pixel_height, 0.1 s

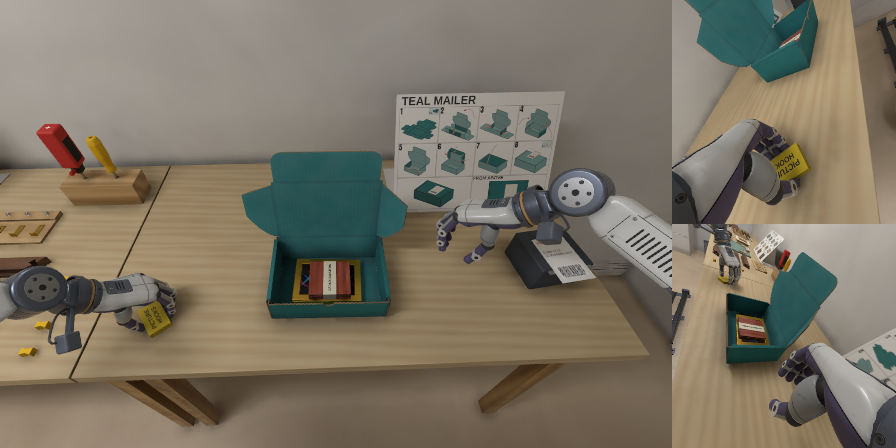R 233 506 386, -17 98 -9, -81 -9 58, 35, tips 15 22 125, 21 72 125, 4 72 126, -13 73 122, -28 75 109. L -374 636 310, 0 100 0, -78 0 -63, 40, tips 15 -18 124, 21 -73 125, 4 -73 125, -12 -72 121, -27 -69 109. Base. Head 0 48. Camera 651, 0 74 67, 100 0 0

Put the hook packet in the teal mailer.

R456250145500500500501t500500500i500500500m500500500r500500500l500500500 L153315023500500500485t500485498i500508498m500504499r500502500l500500500 B500500500
